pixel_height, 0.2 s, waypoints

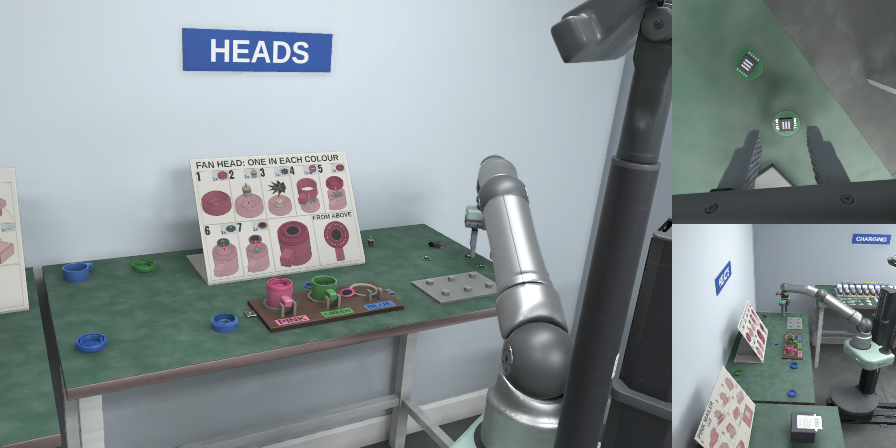R 423 603 1606, 0 100 0, 99 0 -13, 41. Base. Camera 644, 2 32 95, 100 -6 0

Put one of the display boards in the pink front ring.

R482254036500500500500 B500500500
